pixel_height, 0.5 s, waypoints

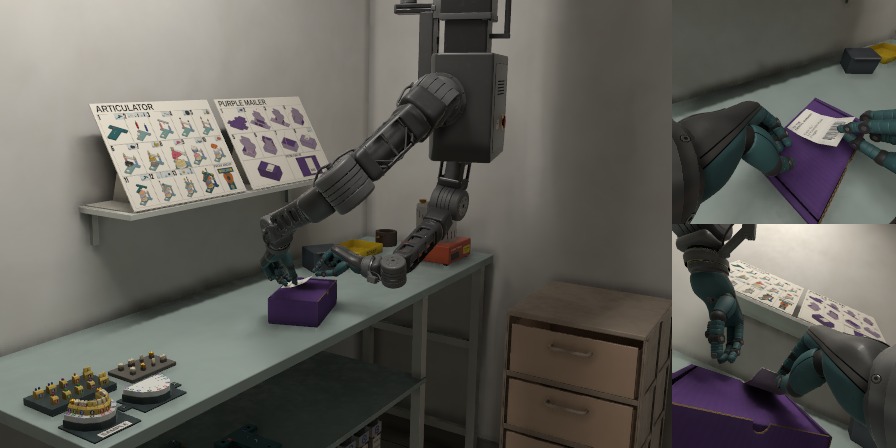R -49 548 2037, -80 54 24, -46 -83 32, 0, tips 16 40 123, 18 50 125, 6 45 63, -10 43 55. L -124 554 1959, 43 87 23, 70 -16 -70, 16, tips 15 -31 125, 23 -63 125, 6 -62 125, -10 -40 66. Base. Camera 671, 0 20 98, 100 0 0

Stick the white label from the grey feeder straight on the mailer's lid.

R319277103500500500501t504511496i503484493m500500500r500500500 L289279117t500500500i500500500m500500500r500500500
